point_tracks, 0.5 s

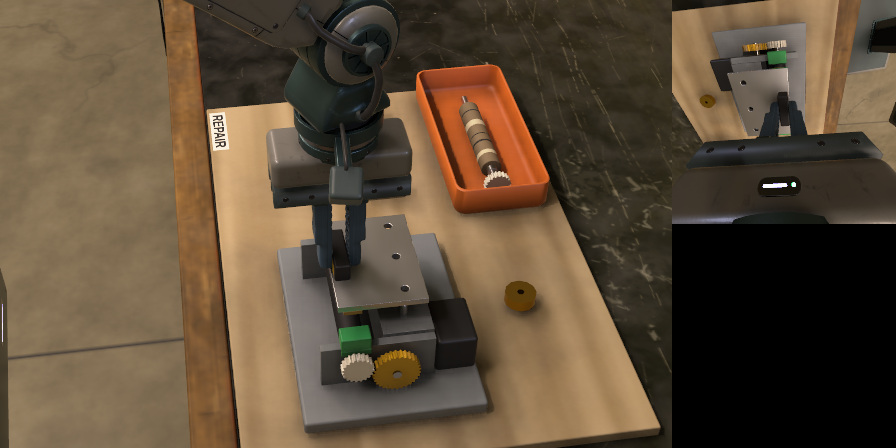R 2 22 954, 0 74 67, -99 10 -11, 13. Base. Camera 784, 0 -74 -67
0: (337.7, 138.1, 0.874)
1: (357.0, 246.6, 0.956)
2: (318.7, 250.6, 0.953)
base: (0.000, 0.000, 0.000)

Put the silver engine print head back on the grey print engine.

0: (336.2, 145.6, 0.880)
1: (348.8, 253.6, 0.962)
2: (325.9, 256.0, 0.960)
